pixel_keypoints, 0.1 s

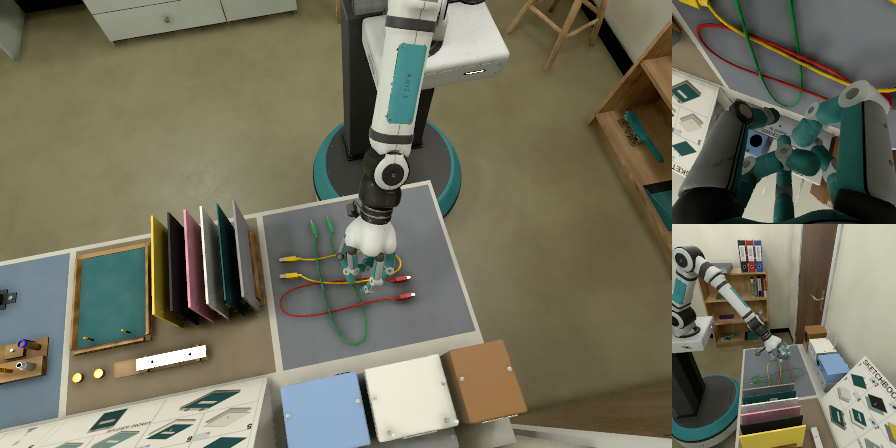R 52 120 859, -15 88 45, 83 35 -42, 24, tips 0 -22 146, 26 -8 108, 11 15 147, -11 15 147, 20 6 94. Base. Camera 927, -4 -40 -91

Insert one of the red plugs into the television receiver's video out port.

R541510504519579502533593501i500500500m500500500r500500500l500500500 B500500500
